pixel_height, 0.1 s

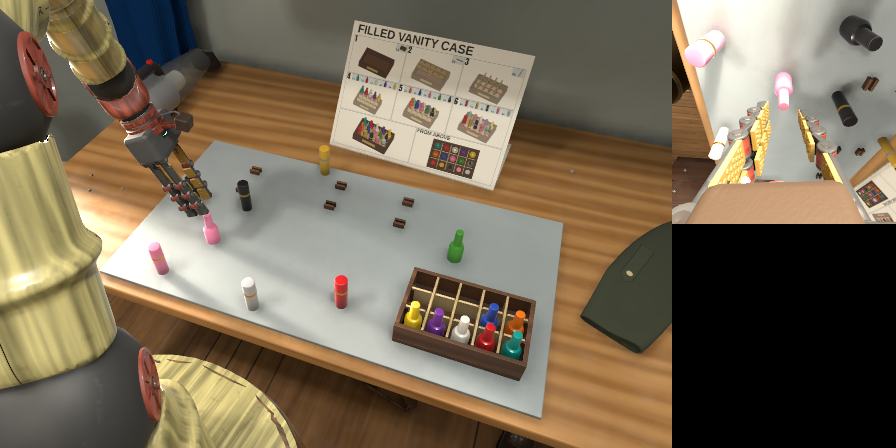R -277 693 740, 35 93 -7, 18 0 98, 36. Base. Camera 820, -1 72 69, 100 1 0

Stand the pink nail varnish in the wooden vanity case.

R200198128503501518500 B500500500
